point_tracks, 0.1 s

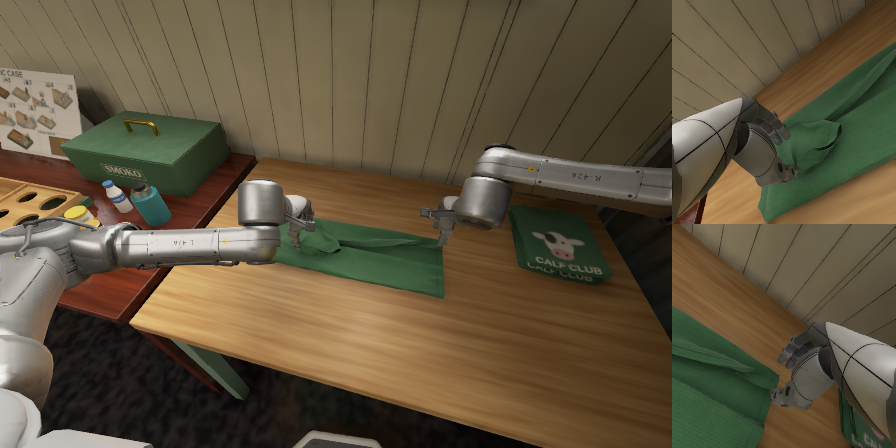R 265 24 698, 1 67 74, 24 -72 65, 42, tips 14 22 135, 25 80 136, 6 80 135, -12 80 131. L -87 25 697, 1 67 74, -25 72 -65, 41, tips 14 -22 134, 25 -80 136, 6 -80 135, -11 -80 132. Base. Head 7 46. Camera 592, 0 -69 -72
0: (453.7, 197.6, 0.609)
1: (439.1, 241.7, 0.678)
2: (439.0, 223.7, 0.718)
3: (0.014, 0.022, 0.135)
4: (0.025, 0.080, 0.136)
5: (0.006, 0.080, 0.135)
6: (-0.012, 0.080, 0.131)
10: (295.5, 198.2, 0.607)
11: (296.9, 242.2, 0.677)
12: (304.7, 224.2, 0.716)
13: (0.014, -0.022, 0.134)
14: (0.025, -0.080, 0.136)
15: (0.006, -0.080, 0.135)
16: (-0.011, -0.080, 0.132)
base: (0.000, 0.000, 0.000)
head: (0.120, 0.799)

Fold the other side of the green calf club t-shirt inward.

0: (448.6, 196.4, 0.612)
1: (434.7, 239.2, 0.684)
2: (434.8, 223.6, 0.719)
3: (0.015, 0.030, 0.133)
4: (0.025, 0.076, 0.135)
5: (0.006, 0.078, 0.134)
6: (-0.012, 0.076, 0.131)
10: (296.2, 197.9, 0.609)
11: (298.0, 240.7, 0.681)
12: (304.9, 224.8, 0.716)
13: (0.014, -0.030, 0.133)
14: (0.025, -0.076, 0.135)
15: (0.006, -0.078, 0.135)
16: (-0.011, -0.076, 0.132)
